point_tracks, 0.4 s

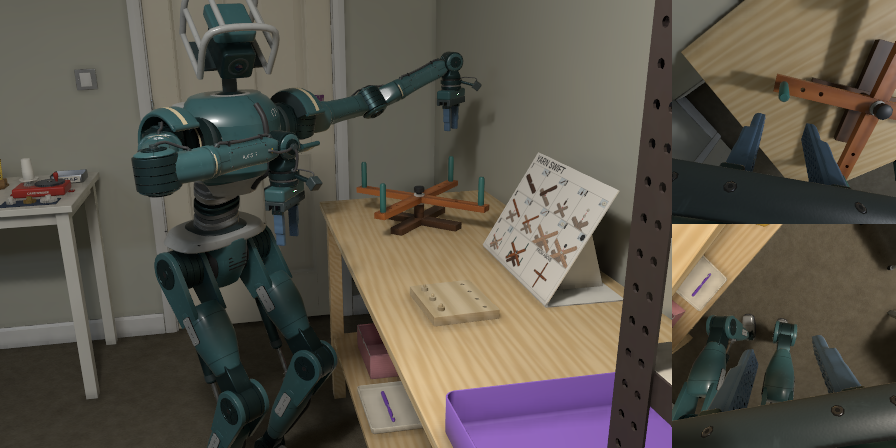R -110 26 1526, 4 95 31, -37 30 -88, 58. L 380 -324 2216, 4 95 30, -59 27 -76, 40. Base. Camera 659, -3 -95 -31
0: (283.5, 183.4, 1.489)
1: (293.9, 229.1, 1.560)
2: (279.3, 239.8, 1.492)
10: (450.2, 88.4, 2.180)
11: (445.7, 126.6, 2.193)
12: (454.1, 123.8, 2.239)
base: (0.000, 0.000, 0.000)

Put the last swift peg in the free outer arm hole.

0: (283.6, 183.4, 1.489)
1: (293.9, 229.1, 1.560)
2: (279.3, 239.9, 1.492)
10: (450.7, 84.8, 2.176)
11: (446.0, 123.0, 2.189)
12: (454.3, 120.4, 2.235)
